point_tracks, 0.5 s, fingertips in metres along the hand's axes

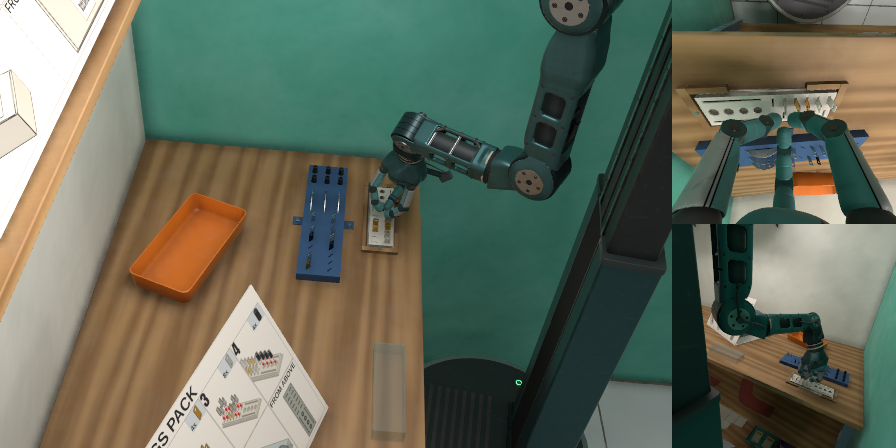R 108 -36 1817, -32 73 60, -50 41 -77, 8, tips 0 -12 153, 12 7 153, -9 5 151. Base. Camera 1292, 6 -71 -70
0: (405.4, 163.2, 1.745)
1: (387.7, 203.8, 1.828)
2: (381.8, 208.9, 1.806)
3 thumb: (0.000, -0.012, 0.153)
4 index: (0.012, 0.007, 0.153)
5 middle: (-0.009, 0.005, 0.151)
base: (0.000, 0.000, 0.000)

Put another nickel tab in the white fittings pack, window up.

0: (366.6, 171.5, 1.698)
1: (349.4, 214.3, 1.777)
2: (349.2, 222.1, 1.753)
3 thumb: (0.000, -0.013, 0.153)
4 index: (0.011, 0.007, 0.153)
5 middle: (-0.010, 0.006, 0.152)
